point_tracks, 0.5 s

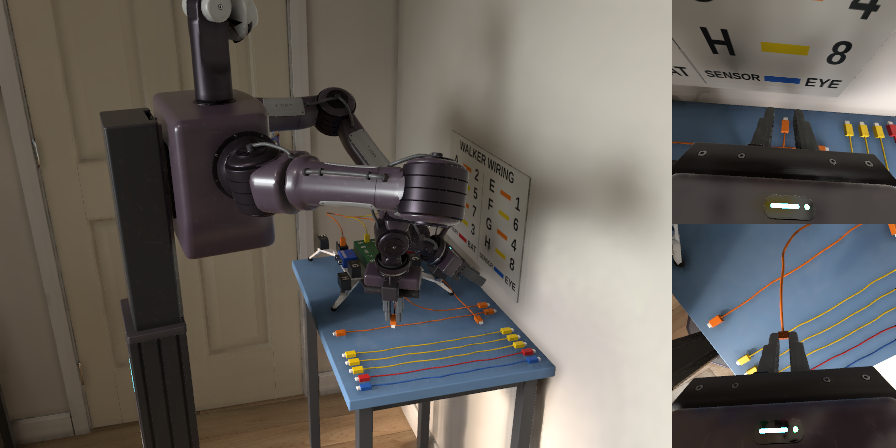R 122 192 1371, 6 81 58, 97 7 -21, 12. L 332 126 1528, 79 48 39, 22 37 -90, 24. Base. Camera 789, -2 -92 -38
0: (391.8, 269.9, 1.302)
1: (385.1, 312.9, 1.374)
2: (400.1, 314.5, 1.367)
10: (438.8, 253.0, 1.481)
11: (479.5, 280.4, 1.508)
12: (471.7, 272.2, 1.548)
base: (0.000, 0.000, 0.000)

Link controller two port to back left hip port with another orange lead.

0: (393.2, 270.6, 1.299)
1: (389.1, 313.2, 1.372)
2: (398.6, 314.1, 1.368)
10: (439.4, 269.3, 1.491)
11: (482.1, 293.3, 1.517)
12: (474.3, 284.8, 1.556)
